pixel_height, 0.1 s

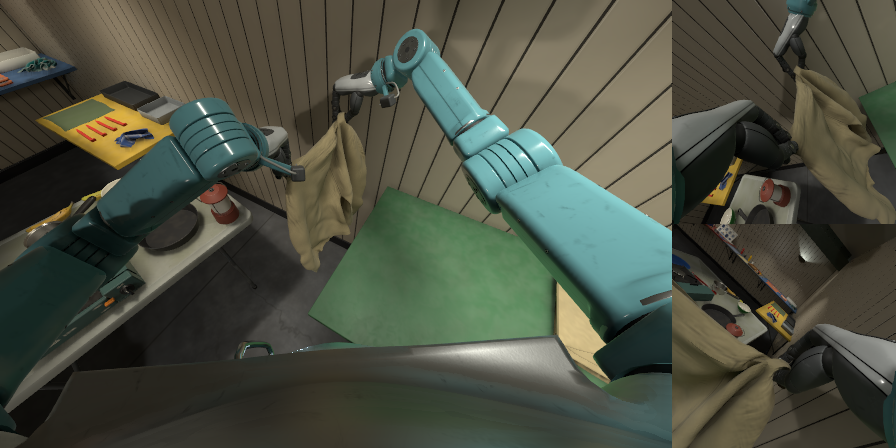R 12 321 567, -24 96 13, -83 -27 49, 0, tips 21 41 123, 22 57 128, 3 48 124. L -109 320 363, 1 98 21, -7 21 -98, 0, tips 24 -46 120, 22 -57 127, 5 -37 120. Base. Head -4 54. Camera 793, 0 81 58, 100 0 0

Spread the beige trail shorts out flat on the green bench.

R339122461500500500500t499528486i496469485m501491495 L284175462500500500500t495481490i496532486 B500500500
